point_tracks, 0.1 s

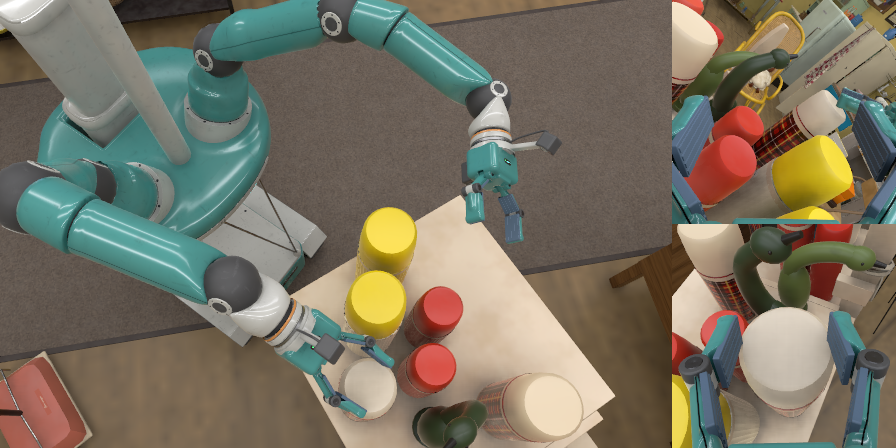R 45 215 700, 74 60 29, -53 79 -30, 62. L 238 13 771, -6 93 -36, -73 -29 -62, 96. Camera 1094, -1 -37 -93
0: (301.1, 334.5, 0.665)
1: (383.9, 356.0, 0.712)
2: (353.0, 410.1, 0.688)
10: (491.0, 160.3, 0.814)
11: (473.0, 220.4, 0.735)
12: (514.9, 242.2, 0.807)

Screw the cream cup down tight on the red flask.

0: (300.3, 335.3, 0.667)
1: (382.9, 356.7, 0.715)
2: (352.0, 410.6, 0.690)
10: (490.9, 160.3, 0.815)
11: (472.9, 220.4, 0.735)
12: (514.8, 242.2, 0.807)
